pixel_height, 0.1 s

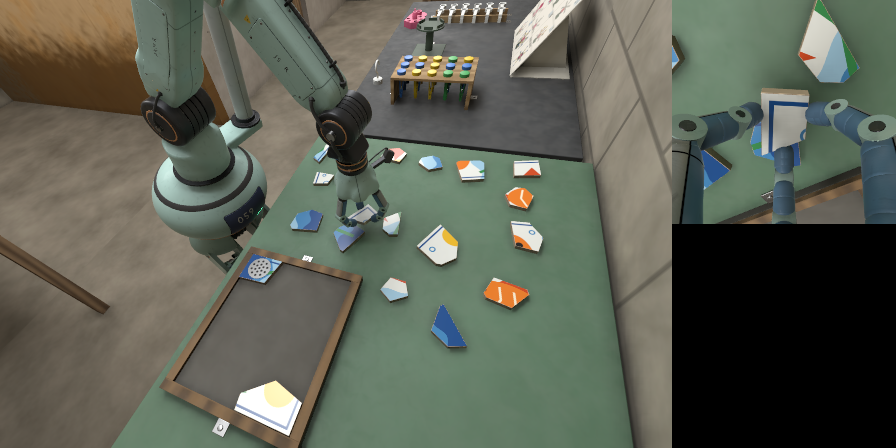R -15 542 480, 5 100 4, 13 3 -99, 39, tips 0 -27 146, 24 14 146, -23 13 146. Base. Camera 596, -11 76 64, 99 14 0

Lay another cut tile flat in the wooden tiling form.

R350235053503543499485t500509497i490492496m509494496 B500500500
